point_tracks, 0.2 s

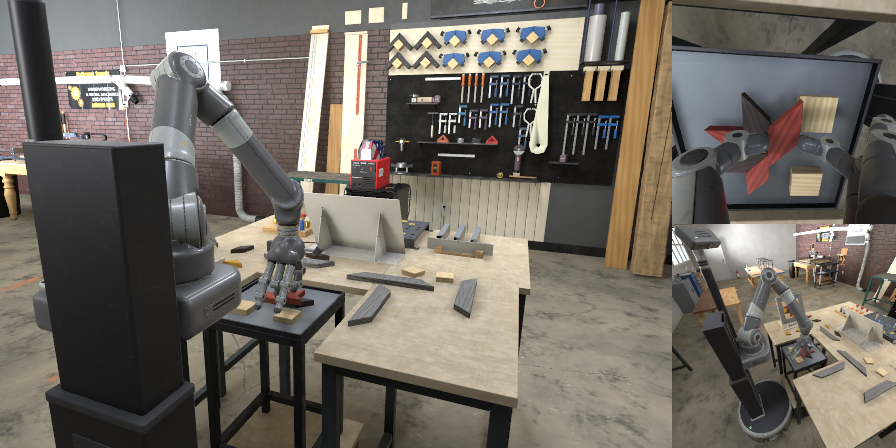R -135 201 1249, -1 98 19, -38 17 -91, 32, tips 0 -29 158, 30 116 164, 0 26 160, -30 115 165. Base. Camera 543, 1 -97 -24
0: (287.2, 252.7, 1.226)
1: (291.9, 290.6, 1.272)
2: (283.2, 296.5, 1.225)
3: (0.000, -0.029, 0.158)
4: (0.030, 0.116, 0.164)
5: (0.000, 0.026, 0.160)
6: (-0.030, 0.115, 0.165)
base: (0.000, 0.000, 0.000)

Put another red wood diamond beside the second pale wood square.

0: (287.3, 255.3, 1.228)
1: (291.5, 293.4, 1.273)
2: (283.4, 298.9, 1.228)
3: (0.000, -0.028, 0.157)
4: (0.030, 0.119, 0.162)
5: (0.000, 0.024, 0.159)
